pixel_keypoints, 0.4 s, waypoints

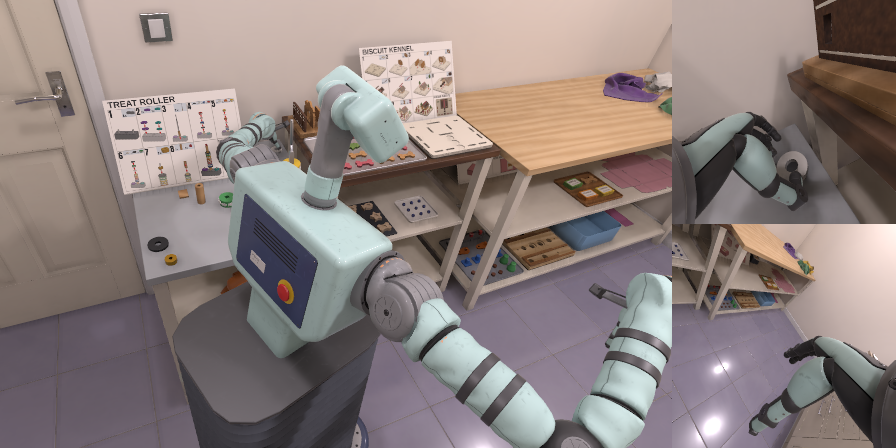R 554 206 859, -8 75 65, 76 -38 53, 81, tips 13 -10 103, 18 89 104, 3 90 105. L -231 -312 1727, 33 56 76, 45 62 -65, 32, tips 13 -9 92, 13 -70 92, 5 -37 63. Base. Camera 942, 8 -75 -65

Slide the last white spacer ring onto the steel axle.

R816596500t500500500i500500500 L428357513444396510438384514t500500500i500500501m500500500 B500500500
